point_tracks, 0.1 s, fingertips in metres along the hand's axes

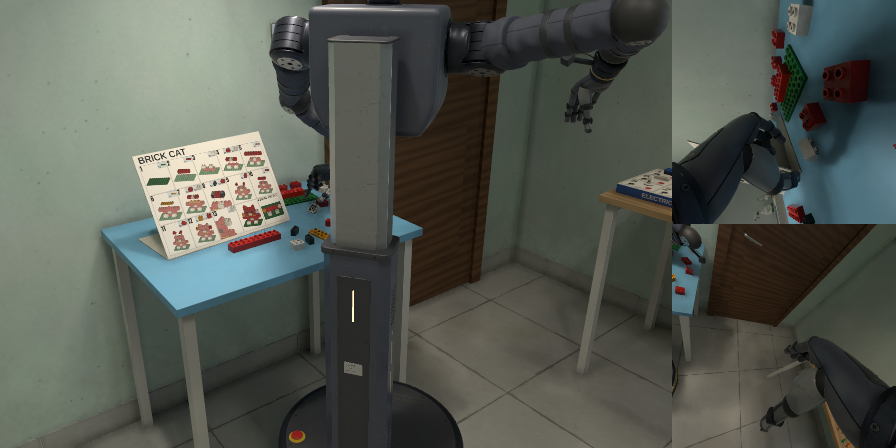R 612 -255 1492, 1 92 39, -2 -39 92, 96, tips 15 -12 123, 21 106 124, 4 106 125, -13 107 122, -28 104 102. L -72 -89 1939, -51 82 -27, 74 26 -63, 31, tips 16 -15 124, 15 -79 125, 6 -43 74, -10 -40 66, -21 -39 59. Base. Camera 722, -1 -92 -39
0: (585.0, 73.3, 1.445)
1: (587.2, 127.2, 1.438)
2: (568.8, 116.8, 1.545)
3 thumb: (0.015, -0.012, 0.123)
4 index: (0.021, 0.106, 0.124)
5 middle: (0.004, 0.106, 0.125)
6 ring: (-0.013, 0.107, 0.122)
7 little: (-0.028, 0.104, 0.102)
10: (331.9, 166.9, 1.971)
11: (318.7, 197.6, 1.923)
12: (307.6, 194.1, 1.955)
13 thumb: (0.016, -0.015, 0.124)
14 index: (0.015, -0.079, 0.125)
15 middle: (0.006, -0.043, 0.074)
16 ring: (-0.010, -0.040, 0.066)
17 little: (-0.021, -0.039, 0.059)
base: (0.000, 0.000, 0.000)

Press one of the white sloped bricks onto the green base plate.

0: (585.1, 73.3, 1.445)
1: (587.3, 127.3, 1.438)
2: (568.8, 116.8, 1.545)
10: (333.9, 169.0, 1.979)
11: (320.5, 199.2, 1.929)
12: (309.4, 195.7, 1.961)
15 middle: (0.006, -0.044, 0.074)
17 little: (-0.021, -0.040, 0.059)
